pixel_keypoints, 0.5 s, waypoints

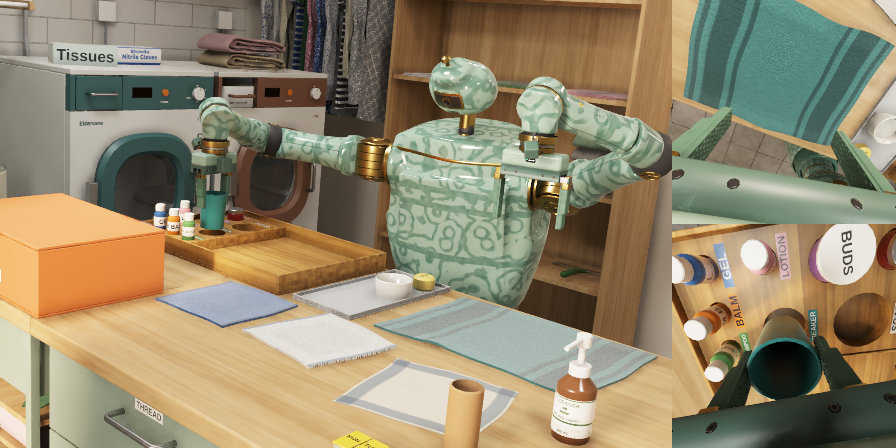R -302 -55 2087, -7 97 21, 61 -13 78, 64. L 353 -14 1565, -8 97 21, -84 -18 52, 110. Base. Camera 545, 8 -97 -22

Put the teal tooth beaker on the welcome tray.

R380395501366470503389464500 L698392500 B500500500
